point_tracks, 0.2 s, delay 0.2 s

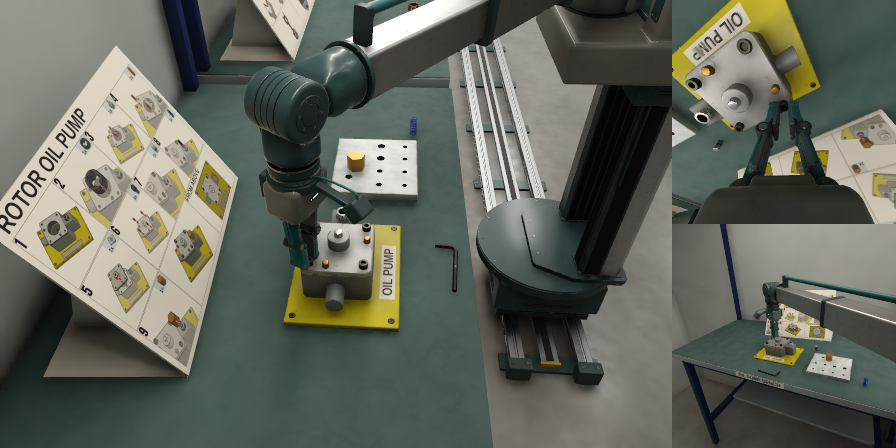R -43 40 751, 5 75 66, -54 58 -61, 11. Base. Camera 1477, -3 -74 -67
0: (295.0, 182.3, 0.672)
1: (309.8, 245.4, 0.761)
2: (296.8, 259.0, 0.742)
base: (0.000, 0.000, 0.000)

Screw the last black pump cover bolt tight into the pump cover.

0: (296.6, 180.8, 0.674)
1: (312.1, 248.6, 0.756)
2: (298.2, 252.5, 0.751)
